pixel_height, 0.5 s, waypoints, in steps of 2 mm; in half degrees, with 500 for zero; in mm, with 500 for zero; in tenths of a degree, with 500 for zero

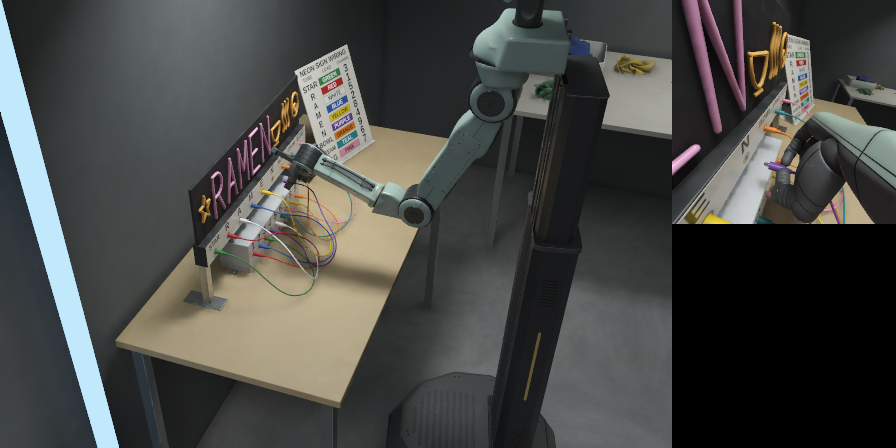R -139 1296 2009, -40 89 20, 38 -3 92, 0, tips 23 41 129, 25 65 131, 8 54 76, -13 51 67. Base. Camera 2305, 0 59 81, 100 0 0

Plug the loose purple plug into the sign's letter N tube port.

R290183504500500500500t500503498i501496498m500500502r500499503 B500500500
